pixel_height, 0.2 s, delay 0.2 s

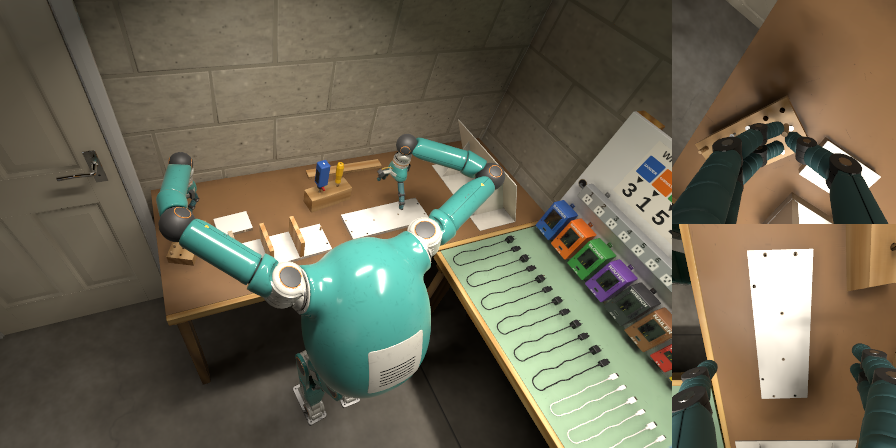R 347 1063 1064, 0 100 1, -40 0 92, 126, tips 0 -81 142, 12 80 143, -12 80 143. L -403 1133 941, -7 100 -2, 56 5 83, 0, tips 0 10 146, 12 -8 147, -12 -7 146. Base. Camera 1234, 9 77 64, 99 -12 0

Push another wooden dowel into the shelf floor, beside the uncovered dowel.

R390191171t500500501i500500500m500501500 L209207140500500500499t500498499i500504499m500499500 B500500500
